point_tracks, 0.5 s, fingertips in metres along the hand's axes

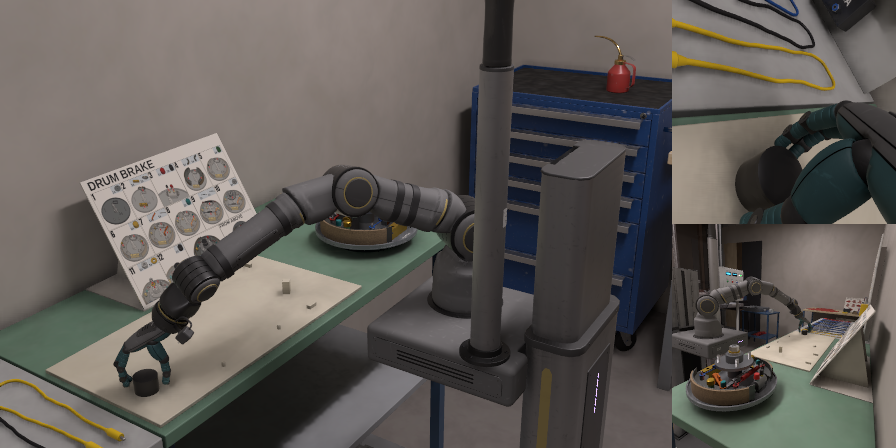R -335 273 1448, 4 92 38, -100 2 6, 56, tips 13 5 105, 20 74 106, 6 73 105. Base. Camera 1689, -3 -92 -38
0: (136.5, 318.1, 1.402)
1: (166.4, 377.7, 1.446)
2: (124.2, 377.9, 1.450)
3 thumb: (0.013, 0.005, 0.105)
4 index: (0.020, 0.074, 0.106)
5 middle: (0.006, 0.073, 0.105)
base: (0.000, 0.000, 0.000)

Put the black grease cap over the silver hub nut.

0: (136.4, 318.0, 1.402)
1: (162.2, 377.7, 1.446)
2: (128.1, 377.9, 1.450)
3 thumb: (0.013, 0.013, 0.105)
4 index: (0.020, 0.066, 0.106)
5 middle: (0.006, 0.064, 0.105)
